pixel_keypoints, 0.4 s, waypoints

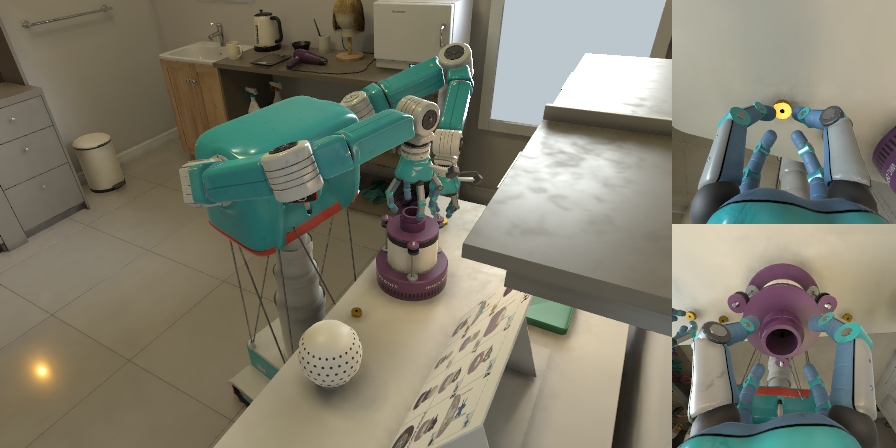R 176 -43 1075, 6 83 55, -99 13 -10, 72, tips 0 -43 123, 43 0 123, 0 43 123, -43 0 123. L 309 -36 1363, 7 84 54, 57 41 -71, 29, tips 0 21 123, 21 0 123, 0 -21 123, -21 0 123. Base. Camera 783, -6 -83 -55

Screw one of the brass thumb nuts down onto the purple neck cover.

R579413439595478455557497432t500499500i501500500m500501500r499500500 L608425500t500500500i500500500m500500500r500500500 B500500500
